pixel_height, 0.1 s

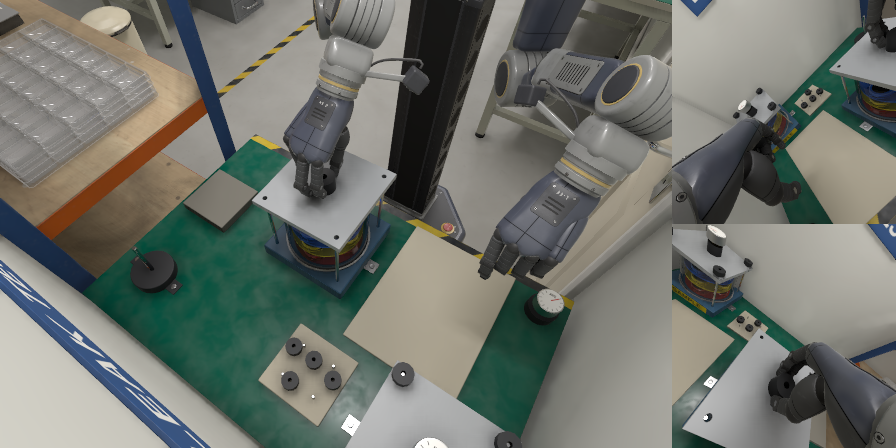R -24 498 405, 0 100 0, -57 0 -82, 28, tips 15 26 124, 24 68 125, 6 69 126, -10 43 56, -22 42 51. L 216 488 262, 0 100 0, 73 0 68, 35, tips 15 -12 124, 15 -81 126, 6 -44 74, -10 -40 66, -21 -39 60. Base. Camera 691, -1 84 54, 100 2 0

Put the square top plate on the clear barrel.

R325179193500500502485t503532488i498484495m500483493r500500500l501499501 L501255203500500500501t500500500i500501500m500500500r500500500l501500499 B500500500
